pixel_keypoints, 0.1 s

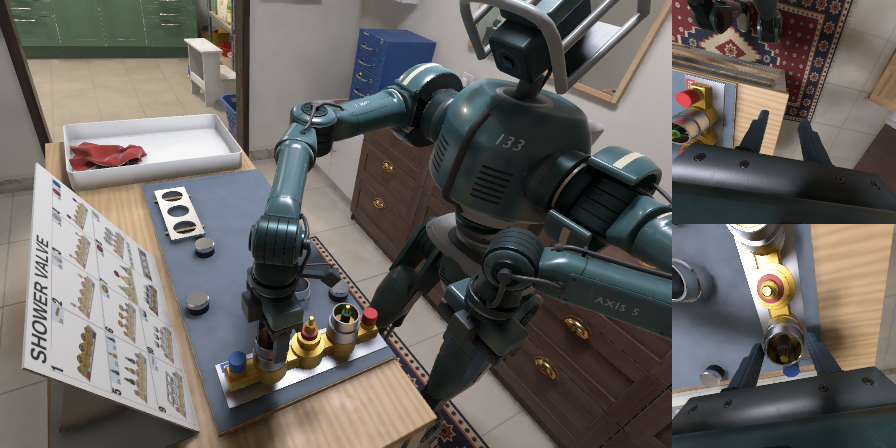R -105 187 653, -13 79 59, 48 57 -66, 59. L 188 207 610, -13 79 60, 49 57 -66, 42. Base. Camera 649, 13 -79 -59

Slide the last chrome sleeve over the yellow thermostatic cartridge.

R438578481 L649622500 B500500500
